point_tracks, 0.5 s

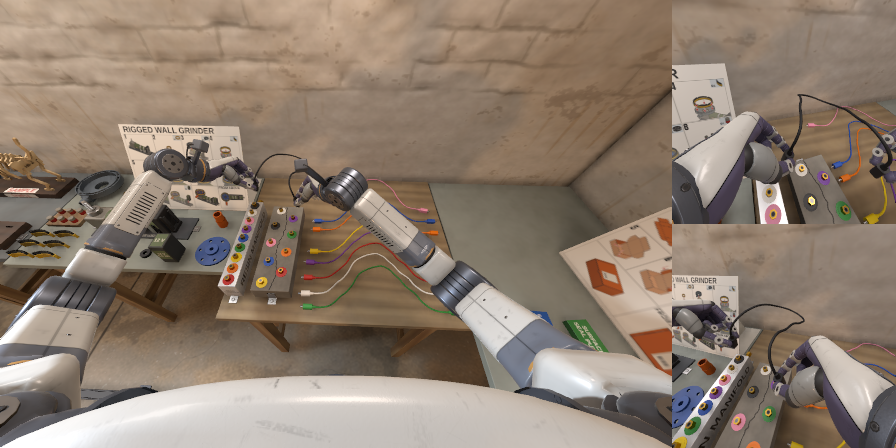R -110 -71 652, -64 46 62, 4 -78 62, 2, tips 16 35 124, 17 59 126, 6 45 63, -11 43 56, -22 42 51. L -255 -125 694, 64 50 59, -4 78 -62, 3, tips 15 -34 124, 16 -60 126, 7 -45 63, -10 -43 56, -22 -41 51. Base. Head 0 52. Camera 655, 0 -62 -78
0: (322.1, 174.0, 0.578)
1: (296.6, 201.2, 0.645)
2: (297.8, 195.8, 0.659)
3: (0.016, 0.035, 0.124)
4: (0.017, 0.059, 0.126)
5: (0.006, 0.045, 0.063)
6: (-0.011, 0.043, 0.056)
7: (-0.022, 0.042, 0.051)
10: (215.7, 156.6, 0.623)
11: (251.5, 185.2, 0.686)
12: (253.5, 180.2, 0.701)
13: (0.015, -0.034, 0.124)
14: (0.016, -0.060, 0.126)
15: (0.007, -0.045, 0.063)
16: (-0.010, -0.043, 0.056)
17: (-0.022, -0.041, 0.051)
base: (0.000, 0.000, 0.000)
head: (0.000, 0.901)

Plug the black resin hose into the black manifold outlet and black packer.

0: (297.5, 191.5, 0.637)
1: (270.9, 211.3, 0.694)
2: (272.3, 206.5, 0.706)
3: (0.018, 0.052, 0.118)
4: (0.019, 0.041, 0.119)
6: (-0.011, 0.043, 0.055)
10: (208.0, 169.6, 0.679)
11: (245.0, 191.4, 0.731)
12: (246.7, 187.2, 0.744)
13: (0.016, -0.043, 0.122)
14: (0.018, -0.050, 0.122)
head: (-0.002, 0.900)
